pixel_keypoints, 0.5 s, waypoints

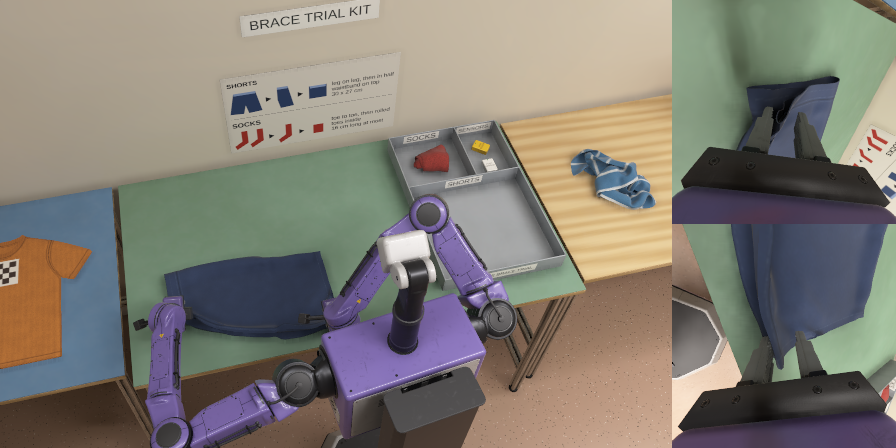R -18 258 1959, -16 14 98, -25 -96 9, 33. L -437 242 1970, -7 1 100, -7 -100 1, 32. Base. Camera 1770, 1 -60 -80

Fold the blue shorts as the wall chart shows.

R501633482497651482492624483 L335640480343615481344648481 B500500500
